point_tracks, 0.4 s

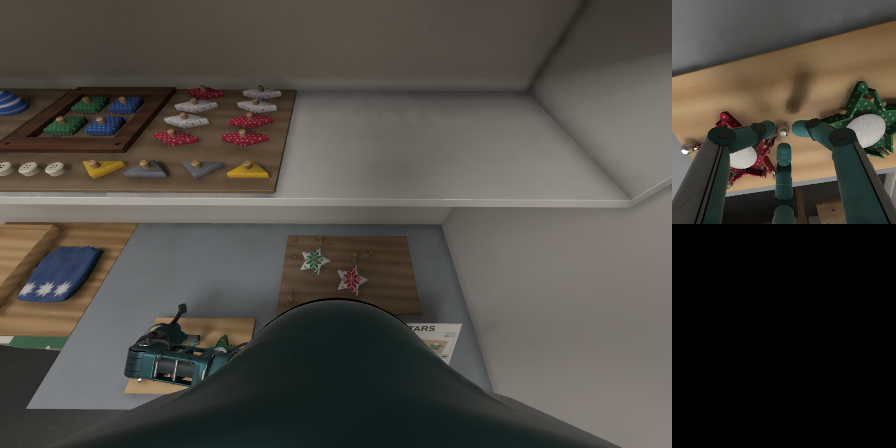R -486 397 729, 0 57 82, 73 56 -39, 24, tips 0 -20 152, 17 10 152, -17 10 152. Base. Camera 878, 0 -56 -83
0: (162.2, 339.9, 0.630)
1: (182.5, 339.8, 0.737)
2: (188.8, 350.2, 0.721)
3: (0.000, -0.020, 0.152)
4: (0.017, 0.010, 0.152)
5: (-0.017, 0.010, 0.152)
base: (0.000, 0.000, 0.000)

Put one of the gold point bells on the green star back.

0: (182.5, 302.9, 0.665)
1: (202.1, 307.0, 0.774)
2: (204.8, 318.6, 0.752)
3: (0.000, -0.021, 0.152)
5: (-0.018, 0.010, 0.152)
